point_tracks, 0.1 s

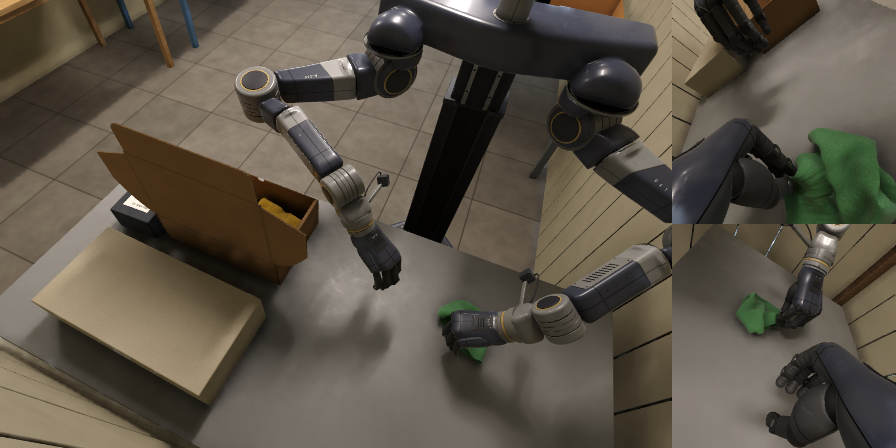R 98 105 847, -4 59 81, 73 57 -38, 30, tips 15 24 125, 21 69 125, 4 70 126, -13 70 122, -27 72 109. L 276 253 842, -4 59 81, 97 20 -10, 0, tips 13 -39 124, 22 -49 125, 5 -50 125, -13 -47 122, -28 -49 110. Base. Camera 1642, 4 -59 -81
0: (385.6, 240.1, 0.750)
1: (369.5, 262.2, 0.857)
2: (386.5, 275.8, 0.838)
3: (0.015, 0.024, 0.125)
4: (0.021, 0.069, 0.125)
5: (0.004, 0.070, 0.126)
6: (-0.013, 0.070, 0.122)
7: (-0.027, 0.072, 0.109)
10: (474.7, 314.2, 0.745)
11: (461.1, 335.8, 0.841)
12: (452.2, 333.7, 0.843)
13: (0.013, -0.039, 0.124)
14: (0.022, -0.049, 0.125)
15: (0.005, -0.050, 0.125)
16: (-0.013, -0.047, 0.122)
17: (-0.028, -0.049, 0.110)
base: (0.000, 0.000, 0.000)

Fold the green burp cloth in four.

0: (385.5, 240.2, 0.750)
1: (369.5, 262.3, 0.857)
2: (386.5, 275.9, 0.838)
3: (0.015, 0.025, 0.125)
4: (0.021, 0.069, 0.126)
10: (475.7, 313.3, 0.741)
11: (462.1, 335.3, 0.836)
12: (453.2, 333.2, 0.839)
13: (0.020, -0.075, 0.105)
14: (0.018, -0.028, 0.115)
15: (0.005, -0.041, 0.120)
16: (-0.013, -0.048, 0.122)
